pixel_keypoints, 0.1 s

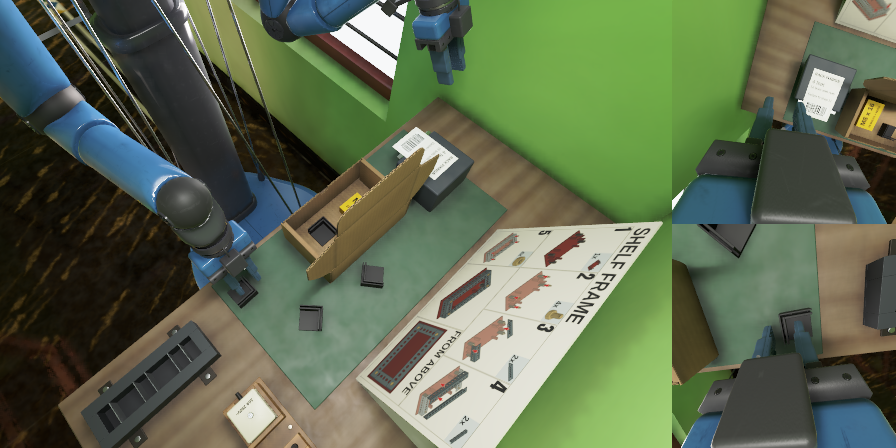R -171 106 725, 21 61 76, -71 63 -31, 30. L 212 -283 706, 38 56 74, -62 75 -25, 30. Base. Camera 730, 1 -43 -90

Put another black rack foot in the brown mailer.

R381529503419570503399596503 L602175500 B500500500
